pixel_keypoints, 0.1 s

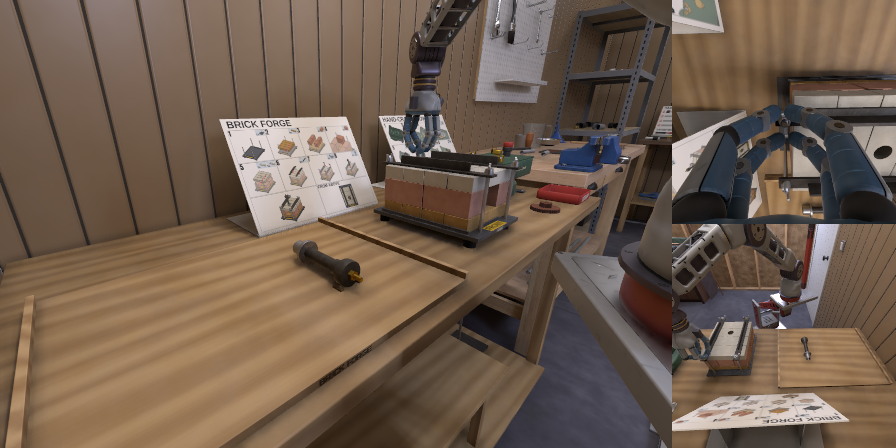R 239 -219 888, 1 94 33, 66 24 -71, 2, tips 18 -10 147, 18 8 146, -18 12 148, -18 -6 146. Base. Camera 1096, -1 -94 -34

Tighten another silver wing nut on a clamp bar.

R585311495578378499587379492t500497499i500503499m500502499r500497499
